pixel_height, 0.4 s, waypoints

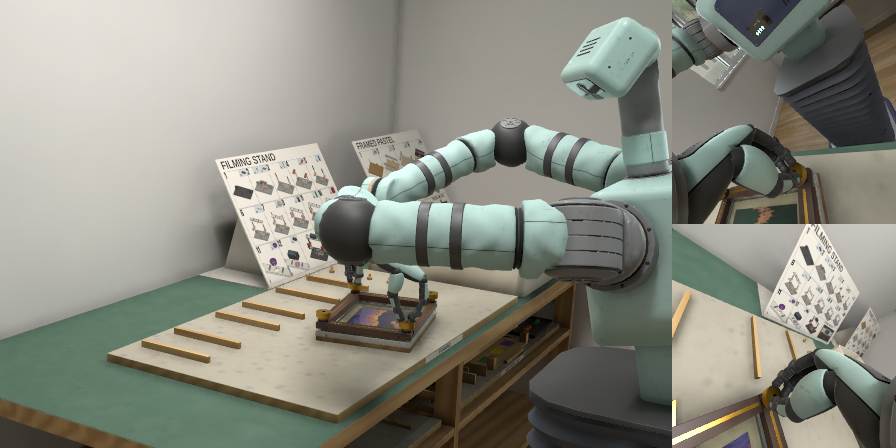R 57 482 1798, 0 100 0, -27 0 96, 6, tips 11 30 104, 20 52 106, 5 46 103. L 139 481 1564, 0 100 0, -98 0 -19, 7, tips 13 -30 104, 20 -49 105, 5 -49 105. Base. Camera 560, 1 20 98, 100 -4 0

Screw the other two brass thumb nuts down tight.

R356276081500434500502t501498500i499497500m500504503 L407313082499433501501t499501500i500499501m500499501 B500500500
